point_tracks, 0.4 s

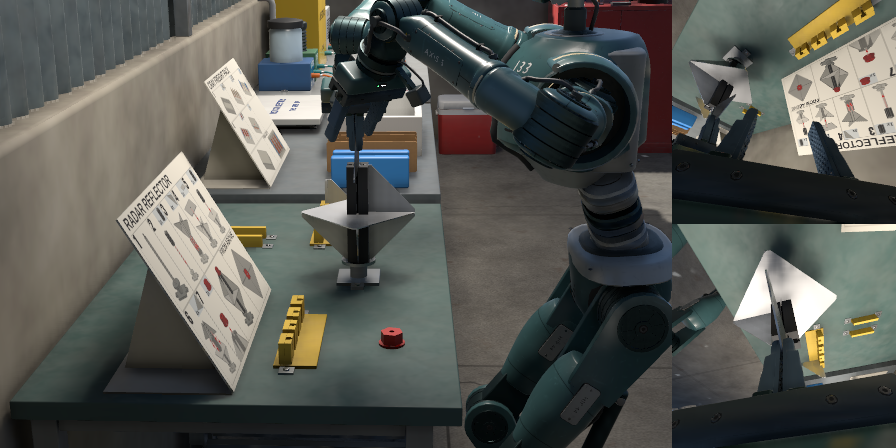R 35 -145 1824, 4 80 59, -100 0 8, 1. L 23 -146 1579, -30 69 66, -81 18 -56, 60. Base. Camera 664, -2 -96 -29
0: (352.6, 81.9, 1.753)
1: (360.8, 141.5, 1.823)
2: (349.0, 141.5, 1.825)
10: (375.0, 67.0, 1.500)
11: (328.5, 131.6, 1.557)
12: (370.1, 124.9, 1.602)
base: (0.000, 0.000, 0.000)

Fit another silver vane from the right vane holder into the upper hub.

0: (352.5, 86.7, 1.755)
1: (360.4, 146.0, 1.825)
2: (349.2, 146.1, 1.827)
10: (375.1, 67.0, 1.500)
11: (328.5, 131.6, 1.557)
12: (370.2, 125.0, 1.601)
